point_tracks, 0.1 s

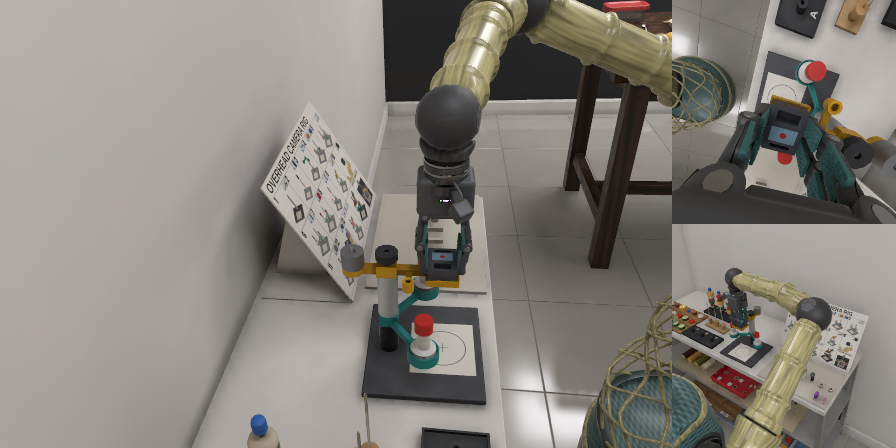R 167 50 870, 7 83 55, -99 -2 16, 43. Camera 1529, -8 -83 -55
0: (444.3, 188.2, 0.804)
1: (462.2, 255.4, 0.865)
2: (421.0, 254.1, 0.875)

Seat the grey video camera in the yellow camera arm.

0: (444.0, 188.9, 0.805)
1: (465.8, 256.1, 0.865)
2: (417.3, 254.6, 0.877)
